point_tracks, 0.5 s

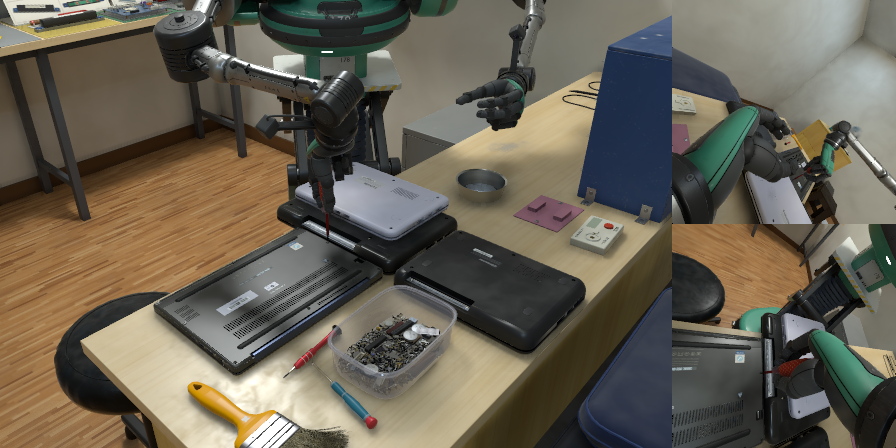R -14 -37 1010, 12 90 43, -24 -40 89, 9, tips 16 33 124, 25 59 125, 6 56 125, -10 43 56, -22 42 51. L 247 -215 1085, -89 27 -38, -46 -42 78, 42, tips 15 -18 124, 23 -75 126, 6 -75 125, -10 -40 66, -21 -39 60. Base. Camera 584, -2 -86 -51
0: (317.2, 132.0, 0.958)
1: (328.4, 204.1, 0.997)
2: (324.5, 197.7, 1.023)
3: (0.016, 0.033, 0.124)
4: (0.025, 0.059, 0.125)
5: (0.006, 0.056, 0.125)
6: (-0.010, 0.043, 0.056)
7: (-0.022, 0.042, 0.051)
10: (524.2, 90.6, 1.130)
11: (462.1, 98.8, 1.109)
12: (484.1, 107.9, 1.060)
13: (0.015, -0.018, 0.124)
14: (0.023, -0.075, 0.126)
15: (0.006, -0.075, 0.125)
16: (-0.010, -0.040, 0.066)
17: (-0.021, -0.039, 0.060)
base: (0.000, 0.000, 0.000)

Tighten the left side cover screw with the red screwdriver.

0: (317.3, 134.5, 0.960)
1: (327.7, 205.5, 1.002)
2: (325.1, 200.9, 1.021)
3: (0.017, 0.050, 0.118)
4: (0.022, 0.049, 0.122)
5: (0.006, 0.052, 0.124)
6: (-0.010, 0.044, 0.056)
7: (-0.021, 0.042, 0.050)
10: (524.1, 90.6, 1.130)
11: (462.0, 98.8, 1.109)
12: (484.1, 107.9, 1.060)
13: (0.015, -0.018, 0.125)
16: (-0.010, -0.041, 0.066)
